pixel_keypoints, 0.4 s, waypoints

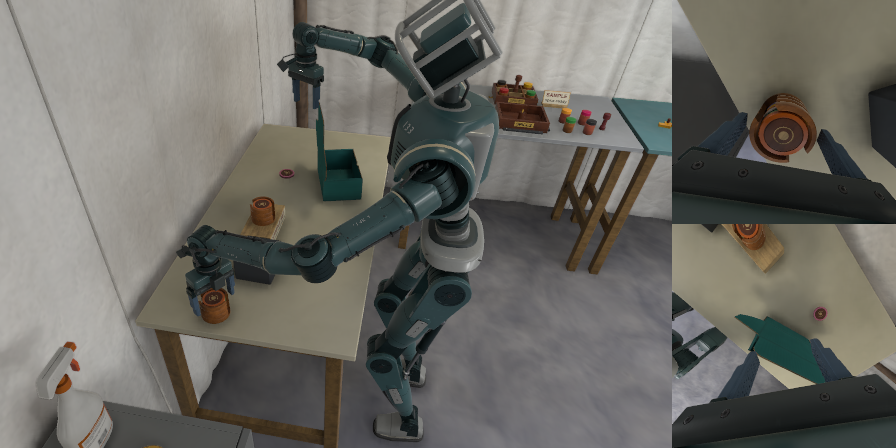R -97 -399 1544, -3 79 61, -77 -41 49, 72. L -327 204 1275, -4 78 62, 69 -43 58, 98. Base. Camera 1011, 3 -78 -62

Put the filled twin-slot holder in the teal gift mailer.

R469261500480322500459310500 L372567504392602498364628510 B500500500
